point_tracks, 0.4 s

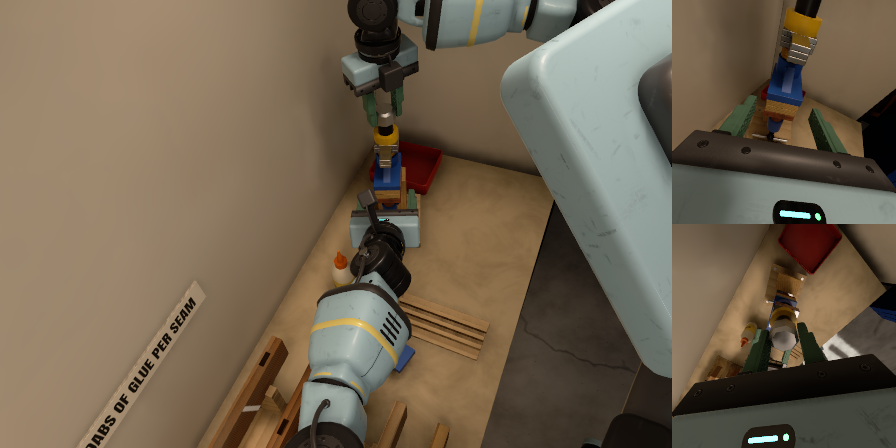R 83 -190 881, 14 61 78, 89 -42 16, 37. L 94 -47 932, 13 -57 81, 98 -2 -18, 74. Base. Camera 903, -13 -61 -78
0: (378.1, 51.0, 0.787)
1: (368.6, 118.4, 0.876)
2: (398.0, 105.6, 0.885)
10: (383.0, 236.1, 0.835)
11: (413.1, 196.1, 0.924)
12: (361.1, 197.6, 0.940)
base: (0.000, 0.000, 0.000)

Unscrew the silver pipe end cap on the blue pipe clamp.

0: (377.4, 50.4, 0.785)
1: (373.2, 118.2, 0.872)
2: (393.0, 104.3, 0.886)
10: (382.8, 236.0, 0.834)
11: (412.9, 195.9, 0.923)
12: (360.9, 197.5, 0.940)
